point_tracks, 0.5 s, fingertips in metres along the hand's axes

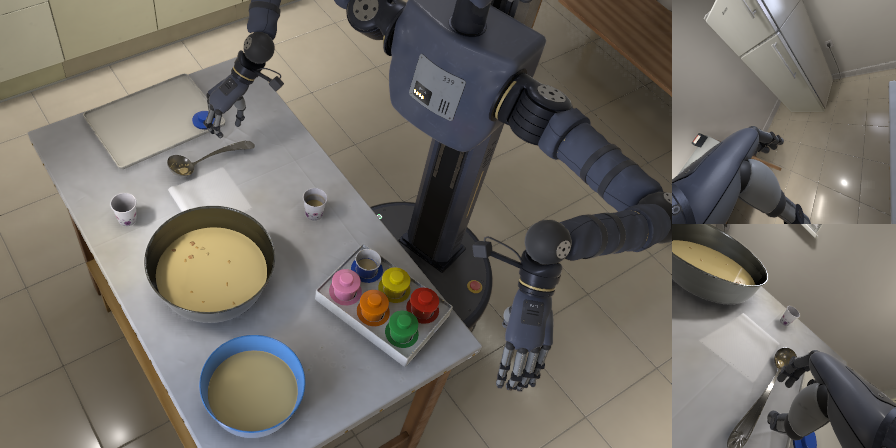R -270 -243 1918, -7 59 80, -79 45 -41, 41, tips 15 19 125, 24 75 125, 6 75 126, -10 40 66, -22 39 60. L 297 224 1339, -7 59 80, 17 -79 59, 96, tips 15 12 123, 21 -106 124, 4 -106 125, -13 -107 122, -28 -104 102. Base. Camera 1522, 8 -59 -80
0: (225.2, 90.5, 1.822)
1: (237.6, 120.8, 1.930)
2: (216.6, 130.6, 1.905)
3 thumb: (0.015, 0.019, 0.125)
4 index: (0.024, 0.075, 0.125)
5 middle: (0.006, 0.075, 0.126)
6 ring: (-0.010, 0.040, 0.066)
7 little: (-0.022, 0.039, 0.060)
10: (523.6, 317.4, 1.242)
11: (506.2, 322.5, 1.373)
12: (503.5, 381.4, 1.304)
13 thumb: (0.015, 0.012, 0.123)
14 index: (0.021, -0.106, 0.124)
15 middle: (0.004, -0.106, 0.125)
16 ring: (-0.013, -0.107, 0.122)
17 little: (-0.028, -0.104, 0.102)
base: (0.000, 0.000, 0.000)

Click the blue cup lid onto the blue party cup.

0: (203.4, 74.8, 1.898)
1: (217.2, 105.4, 2.005)
2: (195.4, 113.0, 1.984)
4 index: (0.024, 0.076, 0.126)
6 ring: (-0.010, 0.041, 0.066)
7 little: (-0.021, 0.039, 0.059)
10: (523.4, 317.5, 1.242)
11: (506.1, 322.5, 1.373)
12: (503.4, 381.4, 1.304)
